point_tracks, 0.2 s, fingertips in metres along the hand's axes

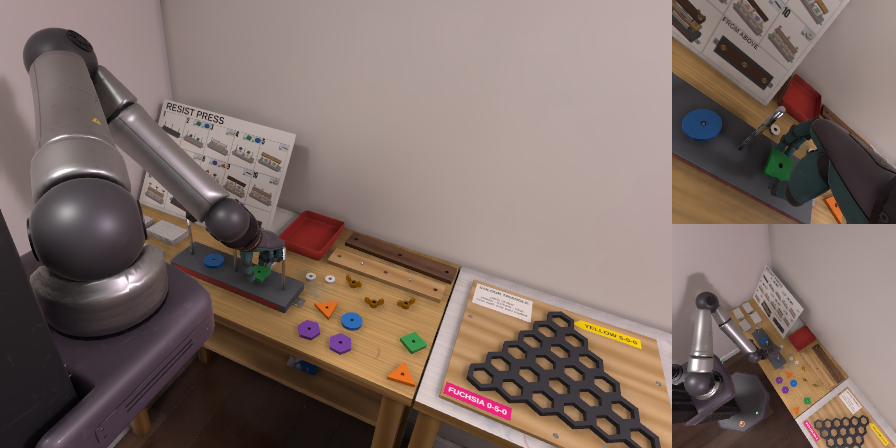R -174 102 983, -8 82 57, 42 -49 76, 36, tips 15 21 124, 24 71 125, 6 71 125, -10 42 57, -22 41 52. Base. Camera 700, 8 -83 -56
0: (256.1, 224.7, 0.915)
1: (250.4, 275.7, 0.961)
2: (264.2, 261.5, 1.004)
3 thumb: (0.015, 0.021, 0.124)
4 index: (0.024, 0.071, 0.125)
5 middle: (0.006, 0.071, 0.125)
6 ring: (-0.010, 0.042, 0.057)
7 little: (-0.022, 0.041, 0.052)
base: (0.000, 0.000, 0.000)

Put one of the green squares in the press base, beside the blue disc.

0: (256.4, 229.7, 0.922)
1: (252.6, 278.1, 0.974)
2: (262.7, 267.7, 1.006)
3 thumb: (0.015, 0.028, 0.123)
4 index: (0.023, 0.068, 0.124)
5 middle: (0.006, 0.068, 0.124)
